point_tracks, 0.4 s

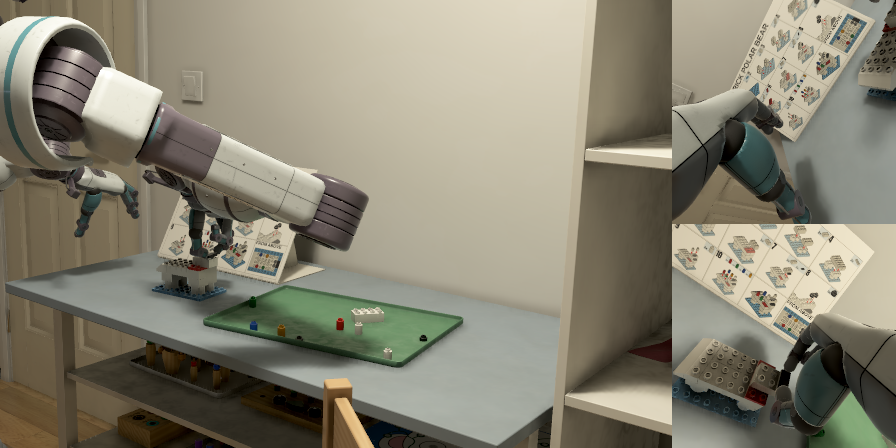R -280 72 1967, -2 98 20, 58 -15 80, 13, tips 24 34 134, 26 79 136, 9 55 79. L -551 -8 2091, -13 76 63, -76 34 -56, 119, tips 22 14 152, 30 -130 154, 6 -130 154. Camera 567, 3 -98 -20
0: (211.1, 202.8, 1.944)
1: (206.3, 256.3, 1.954)
2: (216.5, 253.7, 1.981)
3: (0.024, 0.034, 0.134)
4: (0.026, 0.079, 0.136)
5: (0.009, 0.055, 0.079)
10: (104.1, 180.1, 2.015)
11: (79.5, 229.6, 2.052)
12: (131.7, 210.1, 2.130)
13: (0.022, 0.014, 0.152)
14: (0.030, -0.130, 0.154)
15: (0.006, -0.130, 0.154)

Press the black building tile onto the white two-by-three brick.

0: (211.1, 203.6, 1.944)
1: (208.4, 256.6, 1.960)
2: (214.5, 255.0, 1.976)
3: (0.024, 0.040, 0.132)
4: (0.027, 0.073, 0.133)
10: (104.0, 180.2, 2.015)
11: (79.5, 229.7, 2.052)
12: (131.7, 210.2, 2.130)
